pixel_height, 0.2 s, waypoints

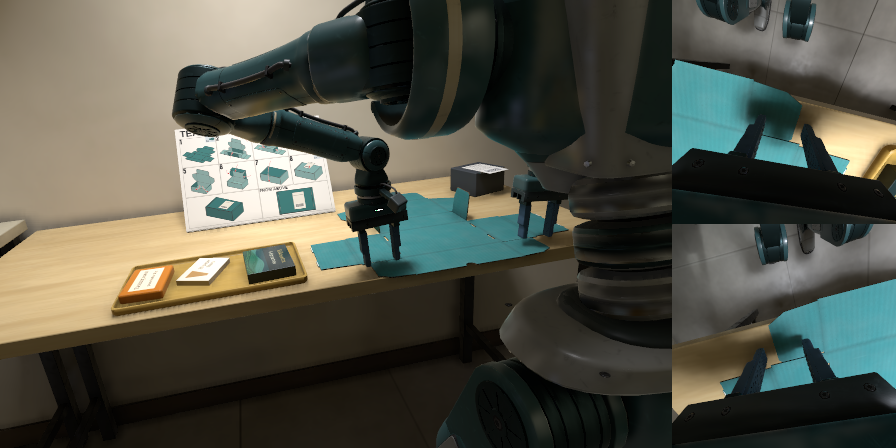R 402 351 860, -8 100 -2, -98 -8 -19, 50. L 64 350 785, 8 100 2, -97 8 -21, 50. Base. Camera 380, -3 33 94, 100 8 0

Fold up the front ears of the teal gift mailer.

R534237013500500500500 L381262015500500500500
